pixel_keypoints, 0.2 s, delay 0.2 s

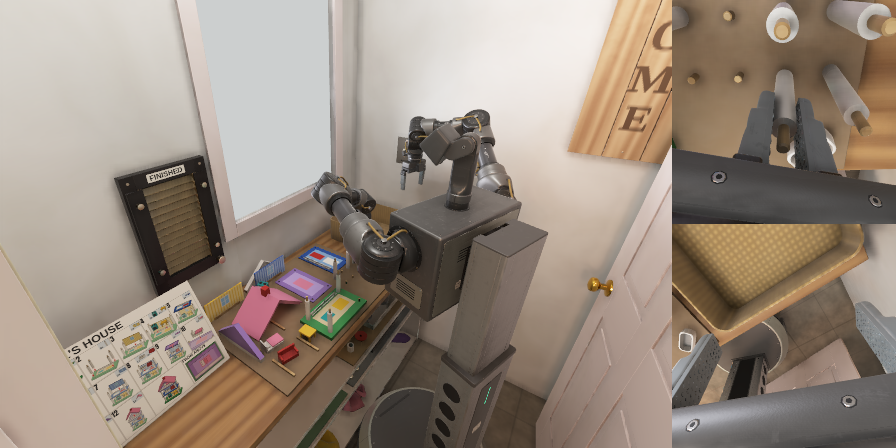R 366 -190 1559, 1 88 48, 82 -28 49, 110. L 104 150 1458, 1 88 48, 78 -31 54, 17. Base. Camera 924, -1 -88 -48

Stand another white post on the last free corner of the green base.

R577404500 L522520444525554444521557448 B500500500
